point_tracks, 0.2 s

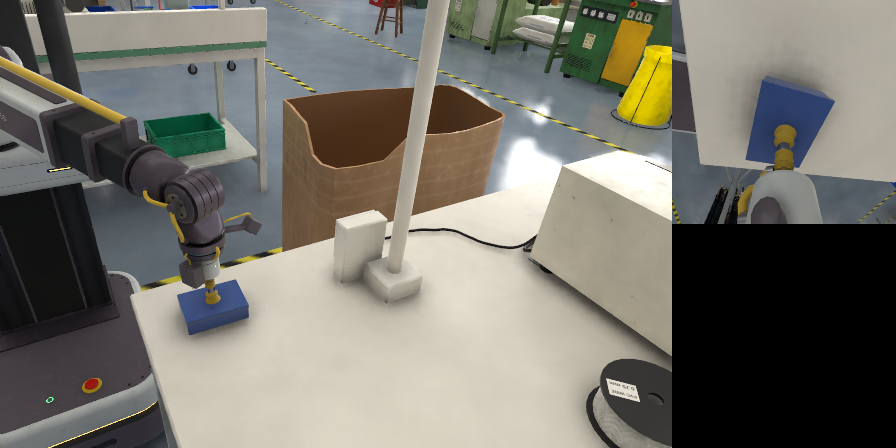R -205 125 798, 0 85 52, 84 28 -46, 0. Camera 592, 7 -83 -55
0: (201.1, 237.6, 0.736)
1: (207.2, 295.9, 0.803)
2: (215.9, 300.2, 0.794)

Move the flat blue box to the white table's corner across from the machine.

0: (201.3, 240.7, 0.739)
1: (207.4, 298.6, 0.806)
2: (216.1, 302.8, 0.797)
